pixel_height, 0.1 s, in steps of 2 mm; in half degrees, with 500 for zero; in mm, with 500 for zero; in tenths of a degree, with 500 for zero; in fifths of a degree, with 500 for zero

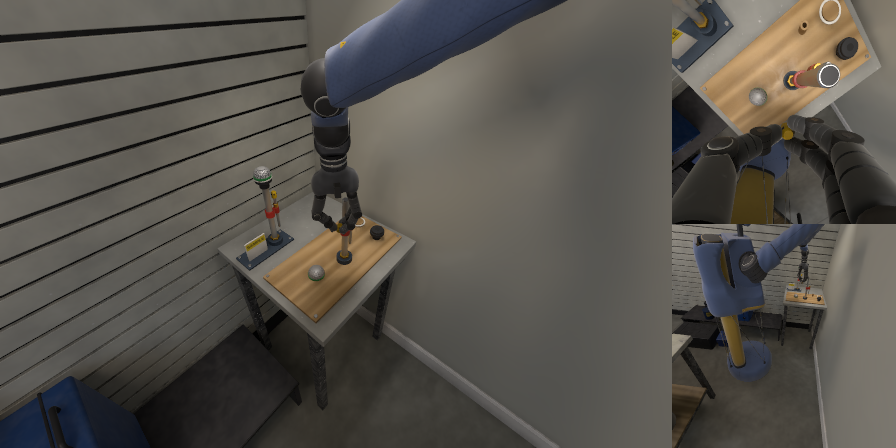R 4 470 549, 5 100 2, 99 -6 14, 3, tips 0 -13 176, 15 13 178, -15 11 177. Base. Head 11 40. Camera 1463, 0 65 76, 100 0 0

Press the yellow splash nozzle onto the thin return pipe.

R340204520499515499497t500509496i500491497m500496499 B500500500
